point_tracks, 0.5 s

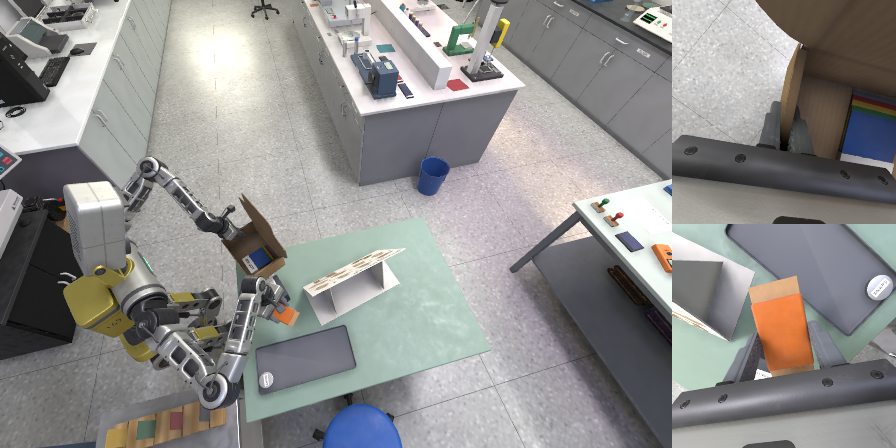R -202 322 1045, 27 62 73, -42 76 -50, 57. L -419 41 1280, 38 24 89, 65 62 -44, 9. Base. Camera 1241, -1 -55 -83
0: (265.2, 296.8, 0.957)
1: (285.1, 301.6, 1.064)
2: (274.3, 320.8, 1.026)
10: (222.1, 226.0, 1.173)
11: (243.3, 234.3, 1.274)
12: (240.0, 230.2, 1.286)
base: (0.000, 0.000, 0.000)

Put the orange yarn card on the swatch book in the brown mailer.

0: (248.6, 265.6, 0.986)
1: (266.3, 269.8, 1.102)
2: (264.4, 287.4, 1.062)
10: (222.0, 225.9, 1.173)
11: (242.8, 233.6, 1.275)
12: (240.5, 230.8, 1.284)
